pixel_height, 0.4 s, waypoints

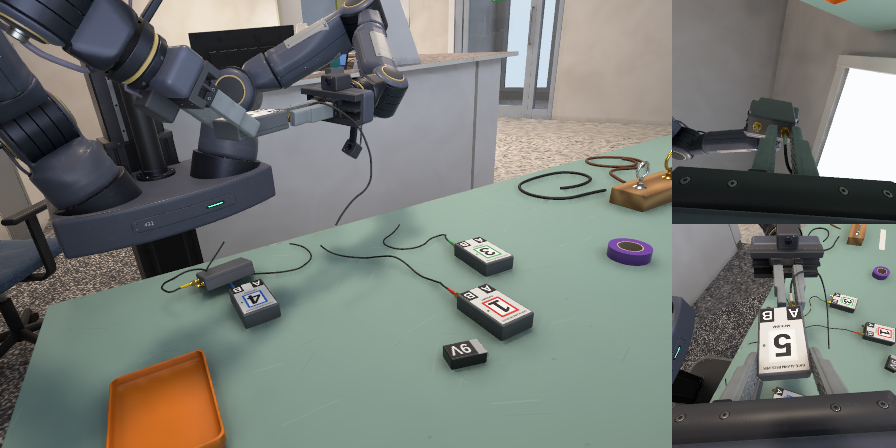R -140 84 540, 50 66 56, 75 0 -66, 54. L -70 90 597, -66 0 -75, 75 10 -66, 14. Camera 362, -4 40 92, 100 9 0

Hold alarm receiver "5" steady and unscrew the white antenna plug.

R232123278500500500490 L291115273493500492486
